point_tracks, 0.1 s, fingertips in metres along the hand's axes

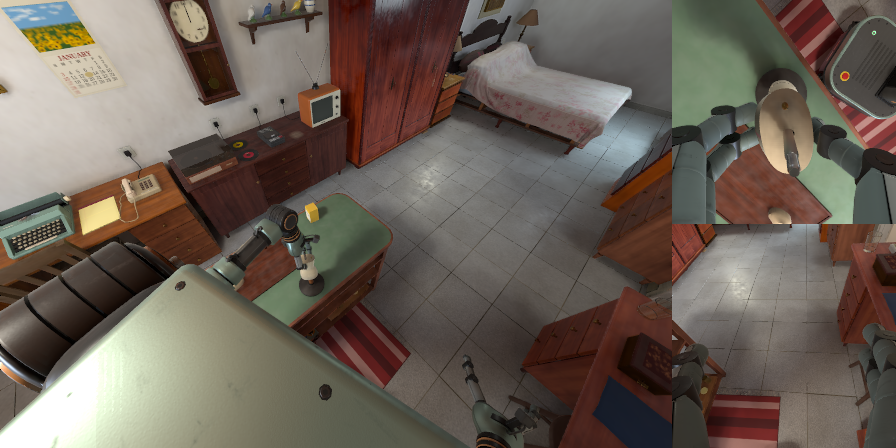R 384 385 533, 59 -20 78, 73 55 -41, 126, tips 0 -75 146, 12 74 147, -12 74 147. L -112 132 824, 19 64 75, -3 77 -64, 36, tips 0 26 145, 12 -28 146, -12 -26 146. Base. Head 30 52. Camera 941, -1 -62 -78
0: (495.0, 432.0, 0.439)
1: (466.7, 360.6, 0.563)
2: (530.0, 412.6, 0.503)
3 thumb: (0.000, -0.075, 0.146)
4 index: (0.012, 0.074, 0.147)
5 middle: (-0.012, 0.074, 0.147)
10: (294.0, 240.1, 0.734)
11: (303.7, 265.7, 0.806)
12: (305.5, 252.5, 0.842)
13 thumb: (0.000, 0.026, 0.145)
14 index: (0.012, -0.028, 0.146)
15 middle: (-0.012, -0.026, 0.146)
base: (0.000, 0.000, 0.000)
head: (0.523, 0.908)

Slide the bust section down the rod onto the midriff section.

0: (494.9, 432.0, 0.439)
1: (466.6, 360.5, 0.563)
2: (529.9, 412.5, 0.503)
10: (294.1, 239.7, 0.736)
11: (303.5, 264.2, 0.811)
12: (305.9, 254.3, 0.838)
13 thumb: (0.000, 0.022, 0.144)
14 index: (0.012, -0.025, 0.146)
15 middle: (-0.012, -0.023, 0.146)
base: (0.000, 0.000, 0.001)
